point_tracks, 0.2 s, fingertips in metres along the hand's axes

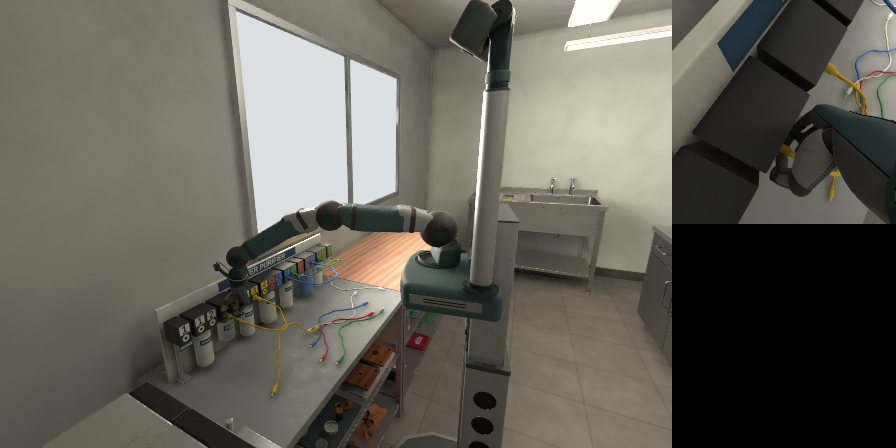R -388 341 1133, -45 86 -24, 48 46 75, 5, tips 16 33 106, 18 61 108, 7 44 63. Base. Camera 768, -4 -97 -25
0: (243.9, 287.7, 1.162)
1: (224.0, 317.4, 1.124)
2: (229.1, 319.1, 1.143)
3 thumb: (0.016, 0.033, 0.106)
4 index: (0.018, 0.061, 0.108)
5 middle: (0.007, 0.044, 0.063)
base: (0.000, 0.000, 0.000)

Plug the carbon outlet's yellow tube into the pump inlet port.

0: (244.9, 286.5, 1.163)
1: (223.4, 315.6, 1.120)
2: (231.5, 318.2, 1.149)
3 thumb: (0.017, 0.023, 0.107)
4 index: (0.017, 0.070, 0.108)
5 middle: (0.007, 0.044, 0.069)
